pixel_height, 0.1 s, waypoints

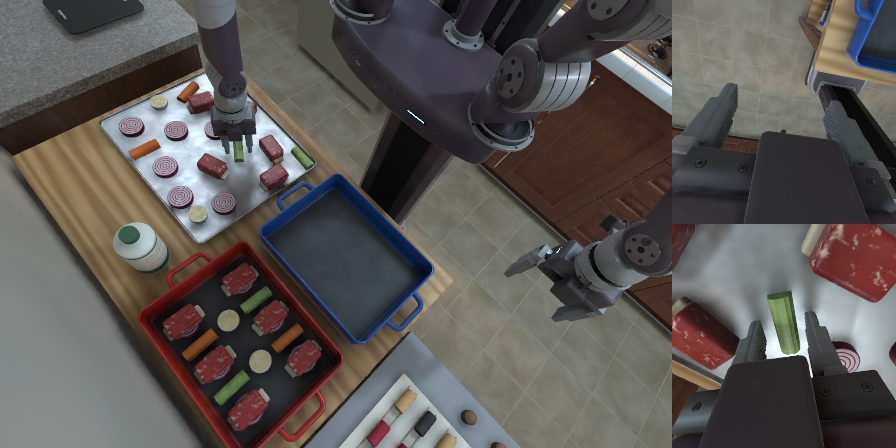R -135 751 548, 0 100 0, -99 1 -17, 44. L 439 543 148, 0 100 0, -69 0 72, 94. Base. Camera 774, 14 90 42, 99 -15 0

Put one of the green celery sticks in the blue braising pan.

R237145024500501500475 L536291231 B501500499
